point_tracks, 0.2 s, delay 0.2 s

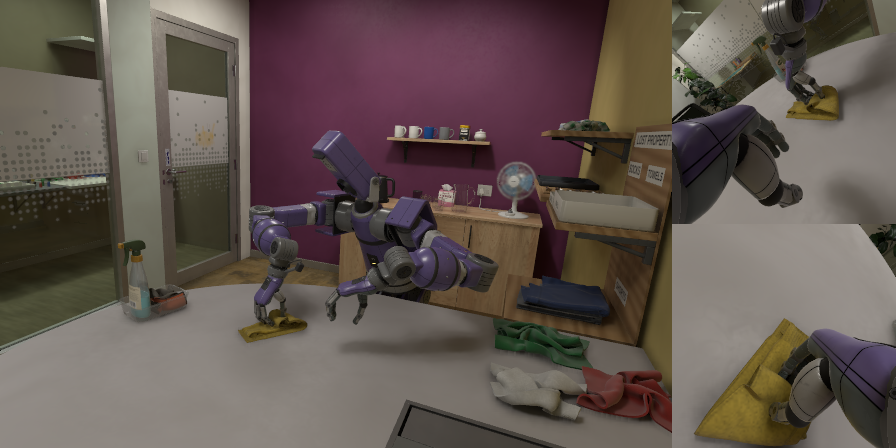R -189 297 1283, 24 88 40, -79 42 -45, 28, tips 15 24 124, 21 67 125, 4 67 125, -13 67 122. L 25 258 1131, -22 95 24, 97 24 -9, 47, tips 15 -16 125, 21 -78 126, 4 -78 126, -12 -79 121. Base. Camera 617, 4 -97 -22
0: (263.5, 286.0, 1.234)
1: (281.6, 313.3, 1.294)
2: (268.6, 321.2, 1.272)
3: (0.015, 0.024, 0.124)
4: (0.021, 0.067, 0.125)
5: (0.004, 0.067, 0.125)
6: (-0.013, 0.067, 0.122)
10: (353.8, 276.2, 1.101)
11: (355.6, 318.8, 1.128)
12: (332.4, 312.4, 1.134)
13: (0.015, -0.016, 0.125)
14: (0.021, -0.078, 0.126)
15: (0.004, -0.078, 0.126)
16: (-0.012, -0.079, 0.121)
base: (0.000, 0.000, 0.000)

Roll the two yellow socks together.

0: (266.6, 284.1, 1.239)
1: (281.0, 314.4, 1.293)
2: (265.1, 321.6, 1.265)
3: (0.016, 0.020, 0.124)
4: (0.021, 0.071, 0.125)
5: (0.004, 0.070, 0.125)
6: (-0.013, 0.071, 0.122)
10: (353.9, 276.2, 1.101)
11: (355.6, 318.8, 1.127)
12: (332.5, 312.4, 1.133)
14: (0.021, -0.077, 0.125)
15: (0.004, -0.078, 0.125)
